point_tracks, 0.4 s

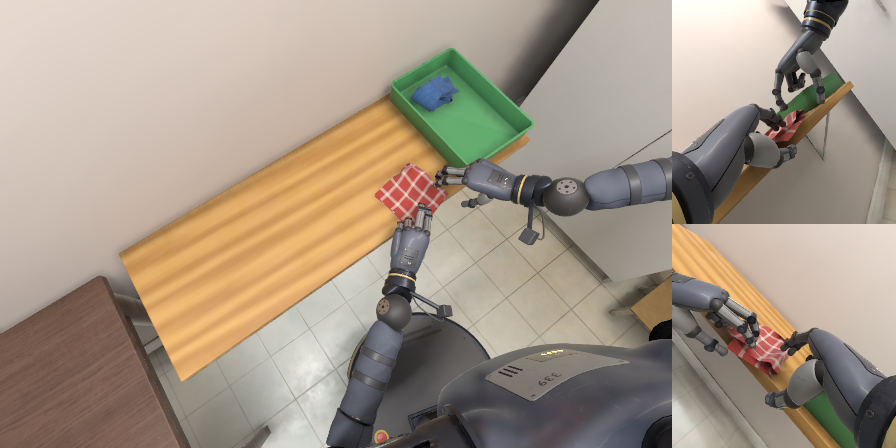R 271 -73 785, -35 13 93, -79 -57 -22, 72, tips 15 3 124, 24 90 125, 6 91 125, -10 40 66, -21 39 59. L 198 6 807, 23 -48 84, -17 83 52, 39, tips 21 -39 124, 21 -92 126, 4 -93 125, -10 -40 66, -21 -39 59. Base. Camera 751, -1 -34 -94
0: (492.0, 178.8, 0.673)
1: (465.8, 203.1, 0.795)
2: (437.3, 179.8, 0.775)
3: (0.015, 0.003, 0.124)
4: (0.024, 0.090, 0.125)
5: (0.006, 0.091, 0.125)
6: (-0.010, 0.040, 0.066)
7: (-0.021, 0.039, 0.059)
10: (416.1, 253.3, 0.706)
11: (414.1, 235.4, 0.823)
12: (421.5, 214.9, 0.792)
13: (0.021, -0.039, 0.124)
14: (0.021, -0.092, 0.126)
15: (0.004, -0.093, 0.125)
16: (-0.010, -0.040, 0.066)
17: (-0.021, -0.039, 0.059)
base: (0.000, 0.000, 0.000)

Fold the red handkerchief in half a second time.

0: (492.1, 178.9, 0.673)
1: (465.8, 203.1, 0.795)
2: (437.5, 179.9, 0.775)
10: (416.9, 250.7, 0.704)
11: (414.8, 233.0, 0.820)
12: (422.2, 212.5, 0.790)
15: (0.004, -0.094, 0.125)
